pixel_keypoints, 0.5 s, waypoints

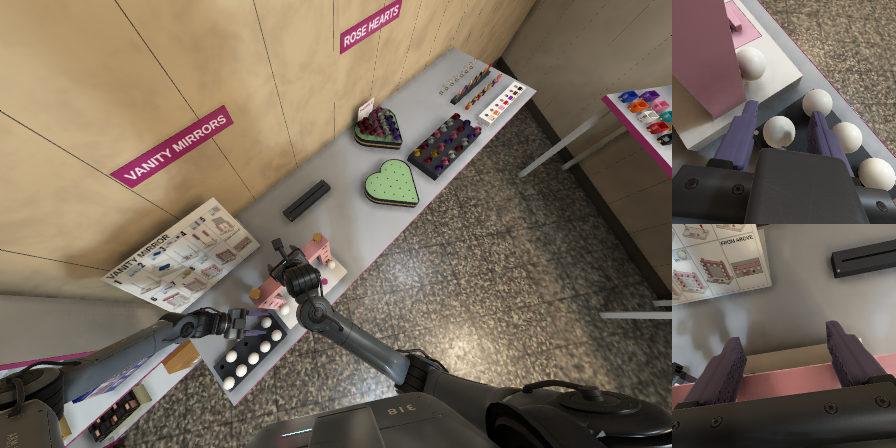R -172 111 721, -43 -12 89, 71 -65 26, 80. L -271 365 827, 77 24 59, -1 93 -38, 51. Base. Head -10 68. Camera 989, 0 -37 -93

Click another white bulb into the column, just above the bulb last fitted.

R457569505435568505459536505 L398646551430651557430640536 B500500500 E501500
